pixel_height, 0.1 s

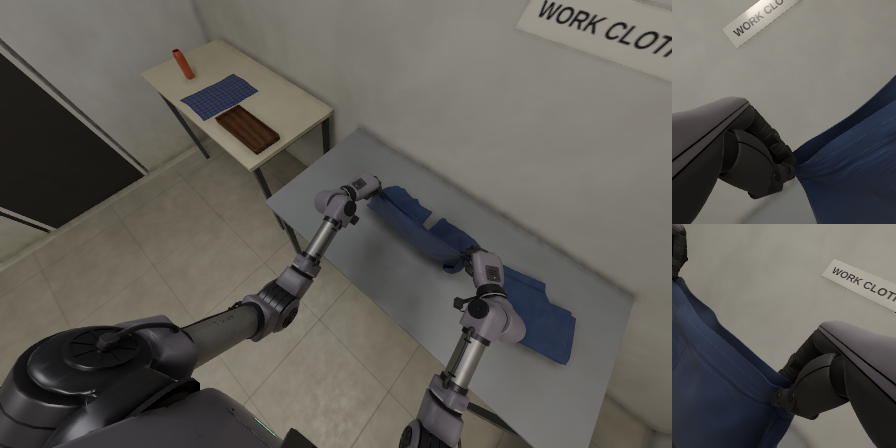R 403 669 230, 9 81 58, 12 -59 80, 0, tips 14 39 125, 21 51 126, 5 50 126, -11 47 122, -28 48 110. L 148 669 469, 47 81 35, -65 59 -48, 0, tips 14 -42 123, 21 -51 126, 5 -43 123, -11 -47 122, -28 -48 109. Base. Head 31 63. Camera 935, 0 89 45, 100 0 0

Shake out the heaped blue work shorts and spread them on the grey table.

R466252266500500500500t507540478i498475487m500487493r500501500l500501500 L378189266500500500500t506469482i498525487m500507495r500500500l500500500 B488502500
